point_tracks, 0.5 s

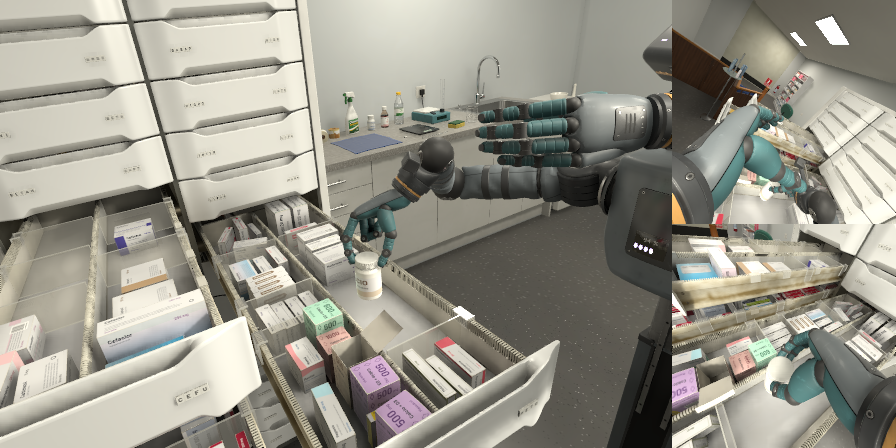R 59 63 734, -8 100 5, -91 -9 40, 39, tips 15 21 124, 24 74 125, 7 74 125, -10 42 57, -22 41 52. L 219 -130 493, -66 -12 74, 74 -22 63, 96, tips 15 12 123, 21 -106 124, 4 -106 125, -13 -107 122, -28 -104 102. Camera 561, -10 -90 -43
0: (372.0, 192.5, 0.728)
1: (381.9, 259.3, 0.722)
2: (352.0, 255.3, 0.746)
3: (0.015, 0.021, 0.124)
4: (0.024, 0.074, 0.125)
5: (0.007, 0.074, 0.125)
6: (-0.010, 0.042, 0.057)
7: (-0.022, 0.041, 0.052)
10: (627.6, 109.8, 0.404)
11: (531.2, 116.5, 0.530)
12: (487.8, 121.6, 0.457)
13: (0.015, 0.012, 0.123)
14: (0.021, -0.106, 0.124)
15: (0.004, -0.106, 0.125)
16: (-0.013, -0.107, 0.122)
17: (-0.028, -0.104, 0.102)

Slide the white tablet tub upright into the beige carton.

0: (348.3, 211.3, 0.647)
1: (356.0, 285.9, 0.644)
2: (331.0, 282.2, 0.660)
3: (0.016, 0.031, 0.122)
4: (0.023, 0.068, 0.125)
5: (0.007, 0.069, 0.124)
6: (-0.010, 0.042, 0.056)
7: (-0.022, 0.042, 0.051)
10: (627.4, 110.3, 0.404)
11: (531.0, 116.8, 0.529)
12: (487.4, 122.0, 0.456)
